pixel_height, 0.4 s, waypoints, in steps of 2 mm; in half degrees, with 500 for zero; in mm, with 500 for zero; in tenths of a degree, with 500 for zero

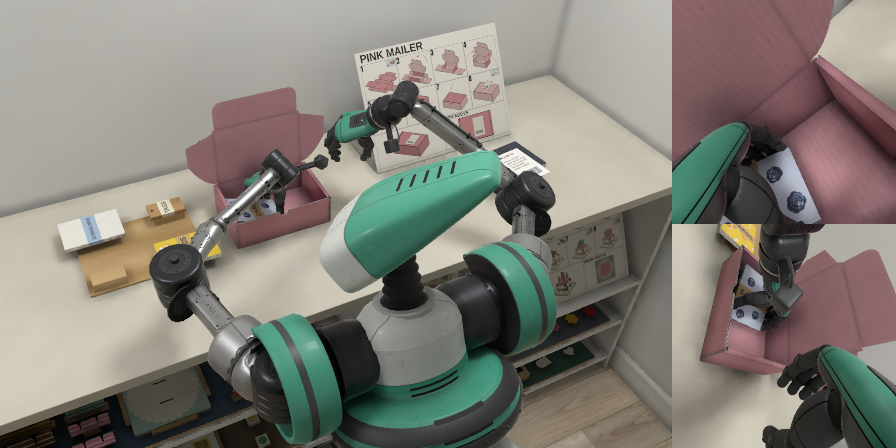R 51 949 1309, 2 94 34, -100 0 6, 44, tips 15 17 124, 21 76 125, 4 76 125, -13 77 121, -27 79 109. L -129 1070 1261, -1 100 0, 43 0 -90, 83, tips 16 5 124, 21 -94 125, 4 -94 125, -12 -94 122, -28 -93 108. Base. Camera 1890, 1 66 75, 100 -2 0

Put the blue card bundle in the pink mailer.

R349155471500500500500t499500500i500500500r500500500 L271209409500500500505t499503500i500497500m500497500r501497500l501498499 B500500500
